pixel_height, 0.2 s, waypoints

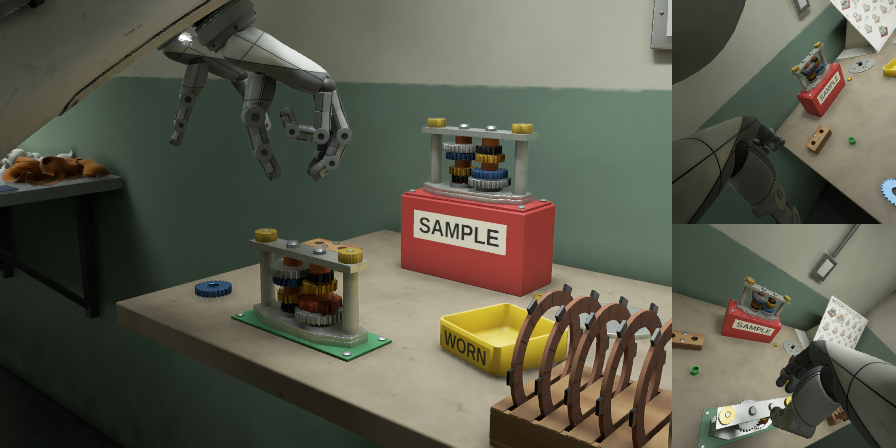R -46 118 787, 0 100 0, 99 0 15, 28, tips 15 29 133, 25 73 135, 6 74 135, -11 43 70. L -166 114 1059, 0 100 0, -92 0 -39, 104, tips 9 10 133, 25 -112 135, 6 -113 135, -11 -113 131. Camera 303, 0 23 97, 100 1 0

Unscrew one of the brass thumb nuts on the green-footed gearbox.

R280173174500503500507t499495500i500502500m500502500r500500501 L219134189500500500500
